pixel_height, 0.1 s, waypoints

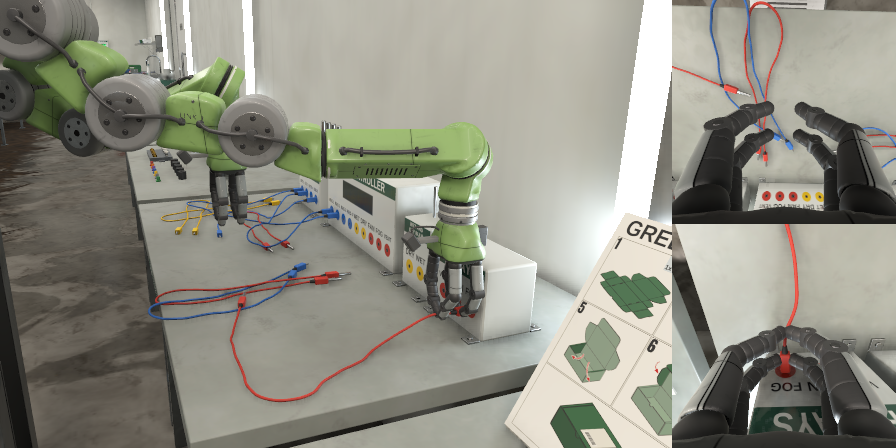R 186 400 858, -1 100 0, -35 -1 93, 0, tips 18 -4 146, 18 8 147, -18 12 146, -18 -10 145. L -209 312 1096, 0 100 0, -36 0 93, 22, tips 18 19 146, 18 -19 146, -18 -20 147, -18 19 147. Base. Camera 454, 0 29 96, 100 0 0

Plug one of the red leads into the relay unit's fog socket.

R450307055499499499500t500536472i500450455m500452462r500546463 L229215141500500500500t500500500i500501500m500500499r500500499 B500500500
